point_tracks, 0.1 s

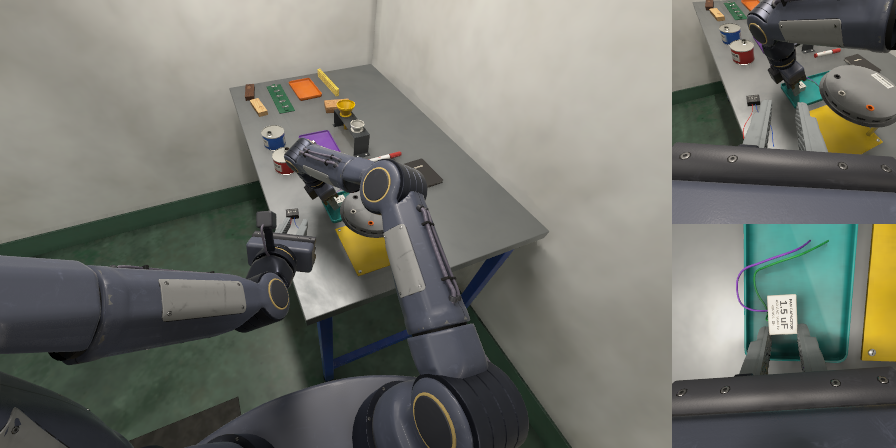R -11 -67 936, 33 46 82, 46 69 -57, 27. L -82 3 607, 12 -47 88, 99 10 -8, 25. Camera 701, 0 -64 -77
0: (316.6, 179.2, 0.837)
1: (328.0, 196.8, 0.949)
2: (334.8, 206.5, 0.922)
10: (277.5, 258.2, 0.502)
11: (305.5, 225.4, 0.605)
12: (283.7, 223.2, 0.609)

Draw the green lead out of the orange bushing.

0: (316.7, 179.3, 0.837)
1: (326.9, 195.1, 0.954)
2: (336.1, 208.4, 0.918)
10: (277.5, 258.3, 0.502)
11: (305.5, 225.4, 0.605)
12: (283.8, 223.2, 0.609)
